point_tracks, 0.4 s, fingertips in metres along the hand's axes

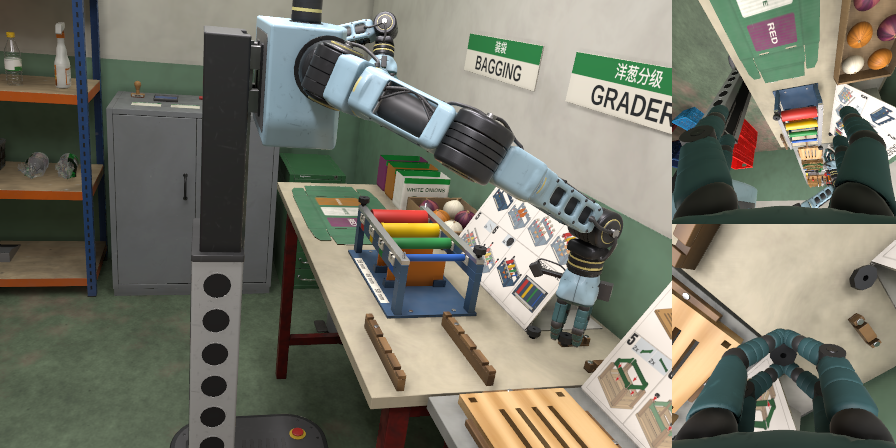R 428 208 1109, -9 94 34, 52 -25 82, 0, tips 20 -3 130, 19 4 131, -19 3 130, -19 -3 130. L 120 -334 1670, -9 99 -5, 100 9 3, 112, tips 19 66 131, 19 -66 131, -19 -66 131, -19 66 131. Base. Camera 620, 10 -93 -35
0: (580.6, 276.5, 1.068)
1: (564.6, 337.3, 1.100)
2: (566.9, 333.0, 1.117)
3 thumb: (0.020, -0.003, 0.130)
4 index: (0.019, 0.004, 0.131)
5 middle: (-0.019, 0.003, 0.130)
6 ring: (-0.019, -0.003, 0.130)
10: (381.8, 61.1, 1.676)
11: (401.5, 105.6, 1.672)
12: (354.6, 101.0, 1.668)
13 thumb: (0.019, 0.066, 0.131)
14 index: (0.019, -0.066, 0.131)
15 middle: (-0.019, -0.066, 0.131)
16 ring: (-0.019, 0.066, 0.131)
base: (0.000, 0.000, 0.000)

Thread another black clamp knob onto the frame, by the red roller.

0: (551.8, 213.4, 1.128)
1: (537.0, 272.8, 1.161)
2: (539.6, 269.5, 1.178)
3 thumb: (0.018, 0.007, 0.125)
4 index: (0.019, -0.016, 0.120)
5 middle: (-0.019, -0.014, 0.121)
6 ring: (-0.019, 0.015, 0.120)
10: (381.8, 61.1, 1.676)
11: (401.5, 105.6, 1.672)
12: (354.6, 101.0, 1.669)
